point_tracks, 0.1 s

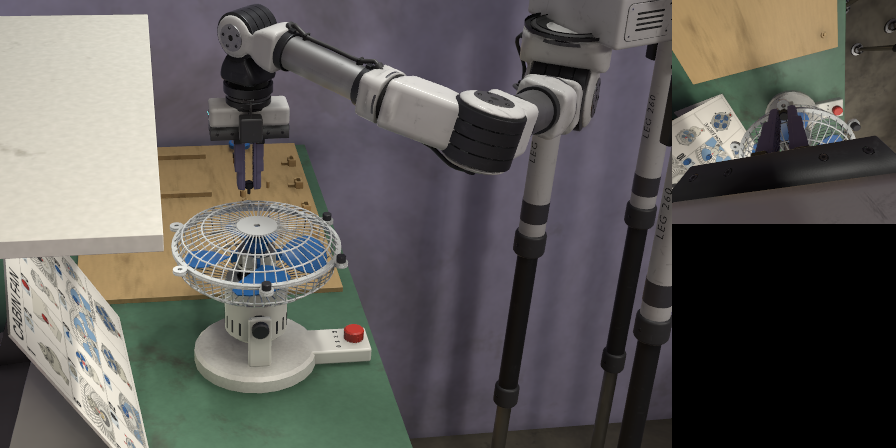R -127 -64 1628, -3 88 47, 99 -5 16, 12. Base. Camera 930, 4 -89 -46
0: (247.4, 101.6, 1.572)
1: (237.0, 179.2, 1.625)
2: (258.7, 178.2, 1.630)
base: (0.000, 0.000, 0.000)

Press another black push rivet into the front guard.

0: (247.3, 107.1, 1.574)
1: (241.0, 184.2, 1.629)
2: (254.7, 183.5, 1.632)
